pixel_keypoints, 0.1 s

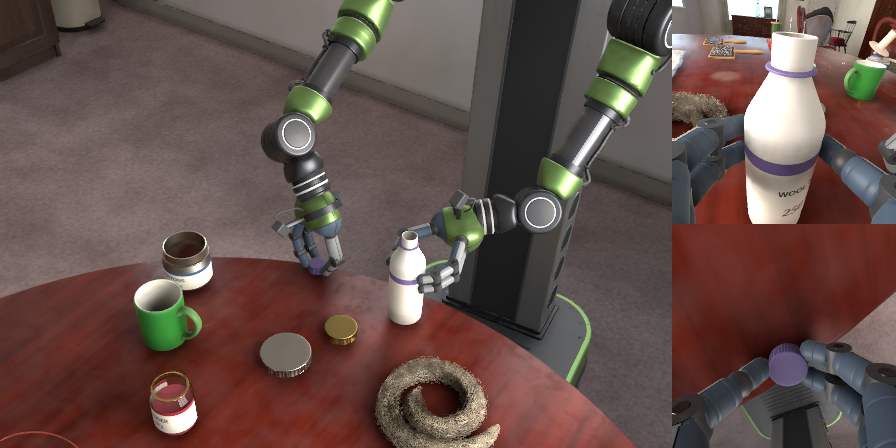R -30 68 1389, 0 77 63, -66 -48 58, 22, tips 0 -19 144, 12 21 146, -12 20 146. L 116 72 1263, -73 57 -36, -66 -48 58, 49, tips 0 32 145, 12 -34 147, -12 -34 147. Camera 950, 0 -77 -63

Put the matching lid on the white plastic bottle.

R481471496486558499477547493t500508498i500493498m500493498 L623499498561552495585578501t500488498i500512498m500512498
